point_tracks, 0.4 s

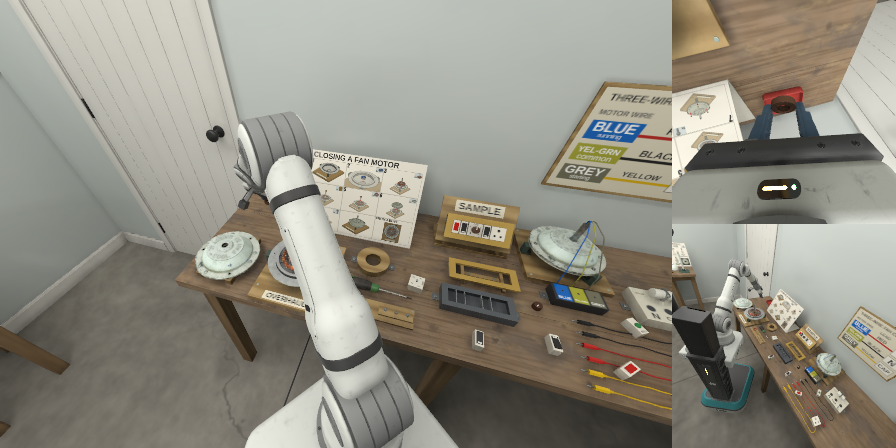R -240 -92 952, 0 28 96, -93 -35 10, 33. Base. Head -35 43. Camera 706, 0 -74 -68
0: (259.5, 183.4, 0.837)
1: (275.2, 200.1, 0.949)
2: (261.8, 195.1, 0.954)
base: (0.000, 0.000, 0.000)
head: (-0.607, 0.744)

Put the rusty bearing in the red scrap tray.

0: (269.8, 181.4, 0.925)
1: (279.3, 192.8, 1.043)
2: (274.2, 192.8, 1.042)
